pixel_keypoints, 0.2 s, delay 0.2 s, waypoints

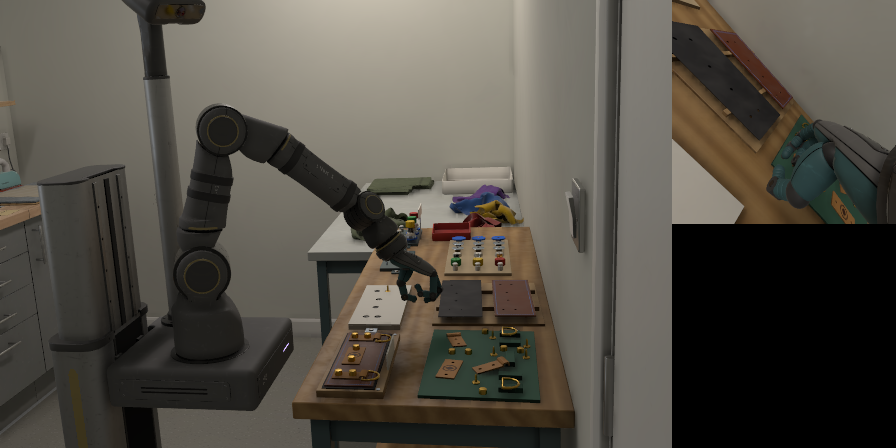R 165 157 1514, 3 98 22, 98 1 -18, 5, tips 15 27 90, 15 52 92, 6 36 62. Base. Camera 546, -6 -97 -22

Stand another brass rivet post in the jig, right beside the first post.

R608552418600647419611648420t500500500i500500500m500500500 B500500500
